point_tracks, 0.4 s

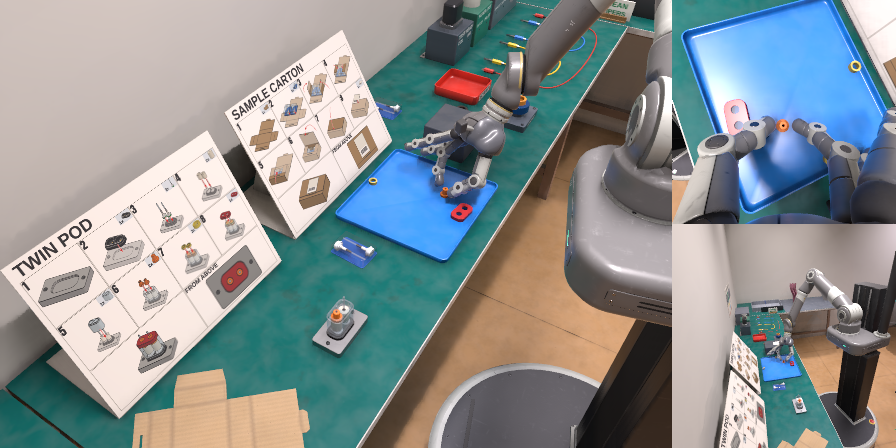R 252 -92 1327, -47 78 41, -53 -63 57, 22, tips 0 -24 176, 30 125 157, 0 21 178, -30 122 159. Camera 880, -1 -73 -68
0: (477.7, 137.4, 1.277)
1: (453.2, 187.8, 1.315)
2: (441.3, 176.8, 1.339)
3: (0.000, -0.024, 0.176)
4: (0.030, 0.125, 0.157)
5: (0.000, 0.021, 0.178)
6: (-0.030, 0.122, 0.159)

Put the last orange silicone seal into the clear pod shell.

0: (477.0, 140.6, 1.283)
1: (452.6, 190.5, 1.321)
2: (440.9, 179.6, 1.345)
6: (-0.030, 0.125, 0.156)
